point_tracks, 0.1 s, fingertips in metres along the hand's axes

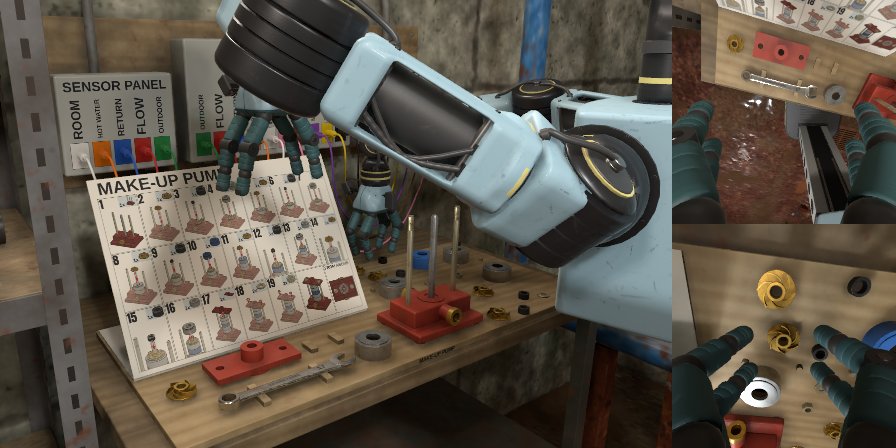R 78 48 1213, 0 96 28, 74 -18 65, 49, tips 19 -33 131, 19 32 131, -19 32 131, -19 -32 131. L -84 -64 779, 0 96 28, 65 -21 73, 112, tips 19 66 131, 19 -66 131, -19 -66 131, -19 66 131. Base. Camera 464, 0 -96 -28
0: (374.5, 189.2, 1.180)
1: (361.3, 250.2, 1.191)
2: (384.8, 243.1, 1.235)
3 thumb: (0.019, -0.033, 0.131)
4 index: (0.019, 0.032, 0.131)
5 middle: (-0.019, 0.032, 0.131)
6 ring: (-0.019, -0.032, 0.131)
10: (267.8, 79.7, 0.745)
11: (305.7, 166.6, 0.826)
12: (231.8, 182.1, 0.731)
13 thumb: (0.019, 0.066, 0.131)
14 index: (0.019, -0.066, 0.131)
15 middle: (-0.019, -0.066, 0.131)
16 ring: (-0.019, 0.066, 0.131)
base: (0.000, 0.000, 0.000)

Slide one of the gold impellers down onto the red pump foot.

0: (372.7, 189.4, 1.181)
1: (359.8, 250.4, 1.192)
2: (383.3, 243.1, 1.237)
4 index: (0.019, 0.033, 0.131)
5 middle: (-0.019, 0.033, 0.131)
6 ring: (-0.019, -0.033, 0.131)
